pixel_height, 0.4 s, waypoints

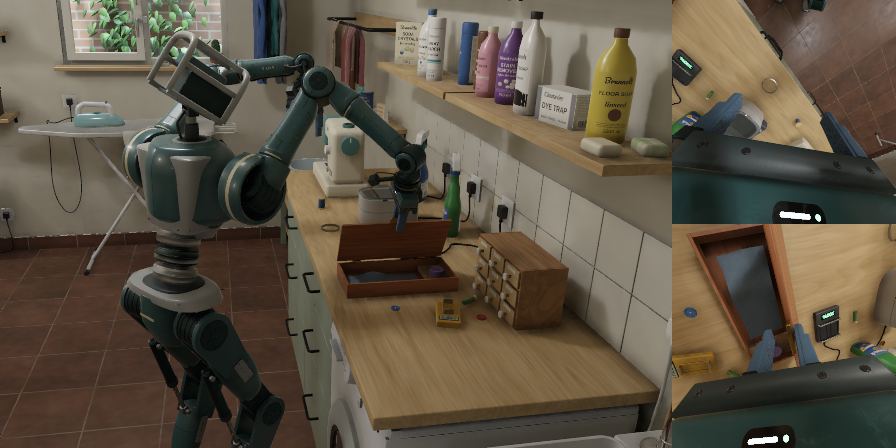R 181 593 1642, -7 94 34, -17 -34 92, 28. L -92 424 2028, 0 100 0, -76 0 65, 110. Base. Camera 774, 1 34 94, 100 -2 0

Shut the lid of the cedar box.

R402246131523500505500 L303129350500500500500 B500500500
